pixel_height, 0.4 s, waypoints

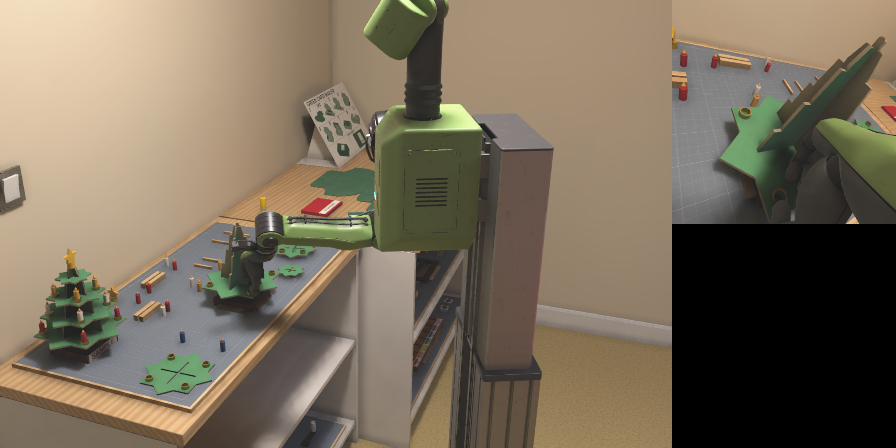R -225 868 1675, -6 100 -8, -35 5 93, 13, tips 17 27 106, 17 67 108, 6 43 74, -10 40 66. Base. Camera 949, 0 38 92, 100 1 0

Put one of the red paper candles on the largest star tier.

R236282120495493508501t500500500i500499500m500500499r500500500 B500500500
